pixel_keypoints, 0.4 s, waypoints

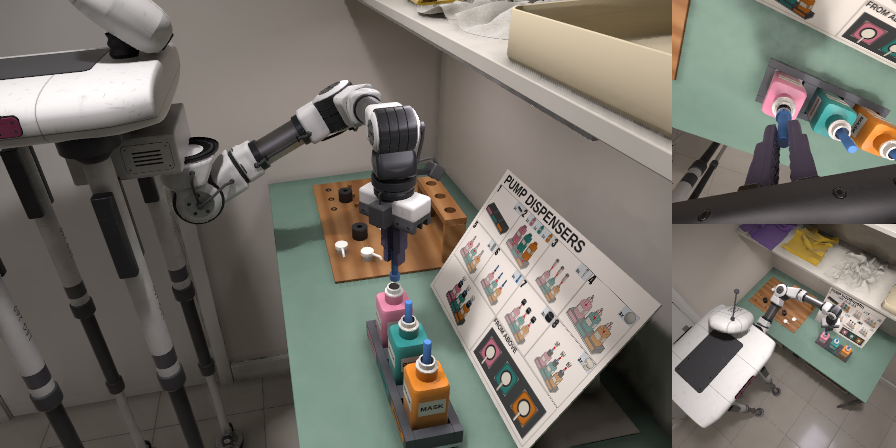R 99 53 848, 6 86 51, 71 32 -62, 11. Base. Camera 703, -6 -85 -52

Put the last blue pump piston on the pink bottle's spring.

R555464507550552505562560509 B500500500
